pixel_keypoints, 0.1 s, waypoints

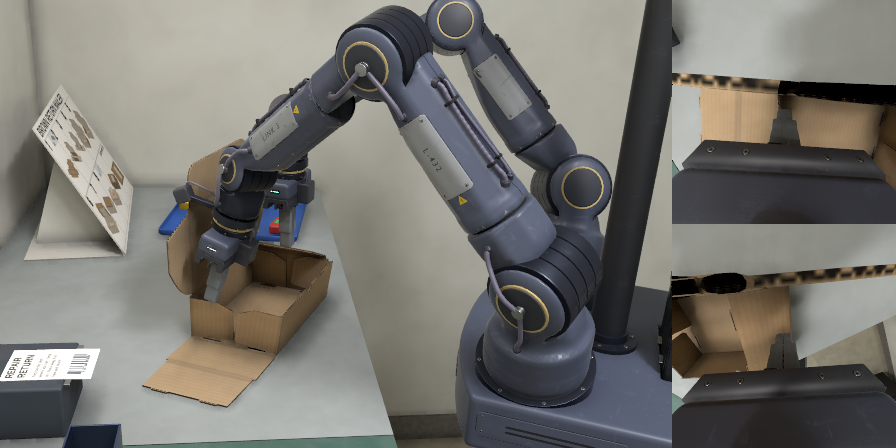R -88 27 1388, -4 93 35, 33 -32 89, 0. L -195 109 1227, -30 85 43, 32 -33 89, 0. Base. Camera 632, 4 -93 -36

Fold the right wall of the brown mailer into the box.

R451423500445525490456511510 L394509502380600504373610500 B500500499
